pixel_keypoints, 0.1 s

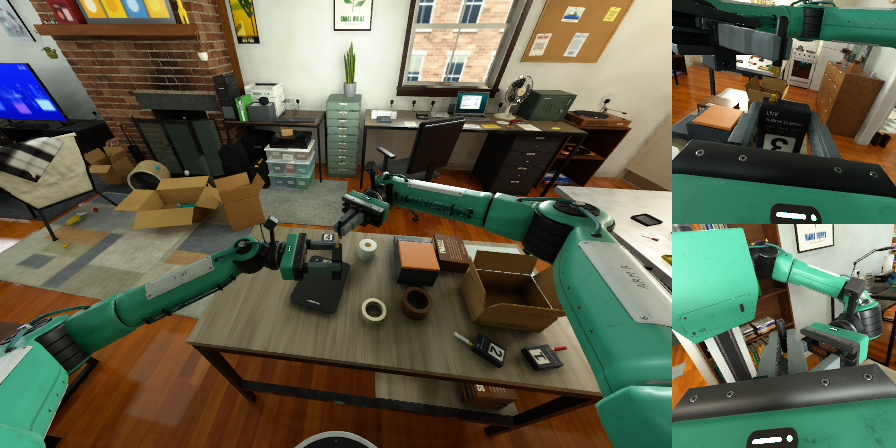R 14 9 508, -61 51 -60, -79 -38 48, 9. L -1 77 535, 100 1 -1, -1 65 -76, 54. Base. Head 0 40. Camera 709, 0 -76 -65

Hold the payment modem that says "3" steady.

R531469502508508506500502499 L450544499500562506500532492 B500500500 E501500
